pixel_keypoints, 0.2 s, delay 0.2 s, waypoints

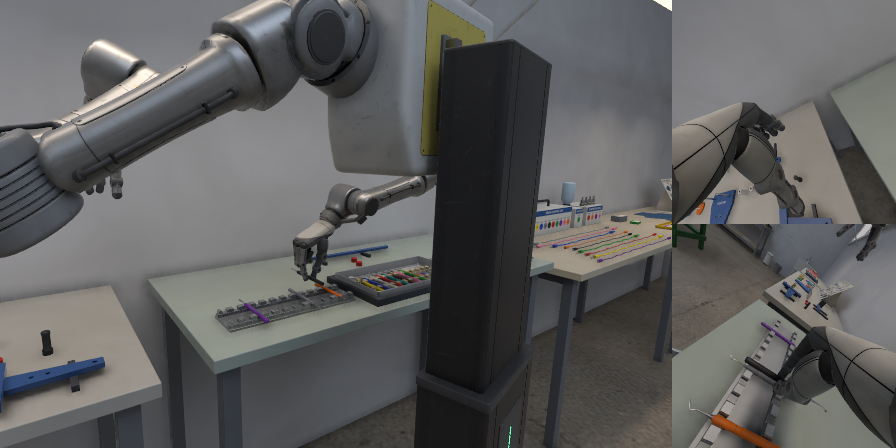R -70 136 1091, -8 99 14, -82 1 -58, 0, tips 17 40 134, 17 62 136, 7 48 71, -11 45 64. L -439 -67 789, -1 98 18, 77 13 -63, 104, tips 9 10 133, 25 -112 135, 6 -113 135, -11 -113 131. Base. Camera 1261, 2 -98 -18

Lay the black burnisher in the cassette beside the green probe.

R509503549508566548503567549t500506499i502492498m500500500r500500500 L267351500286451500260443500 B500500500
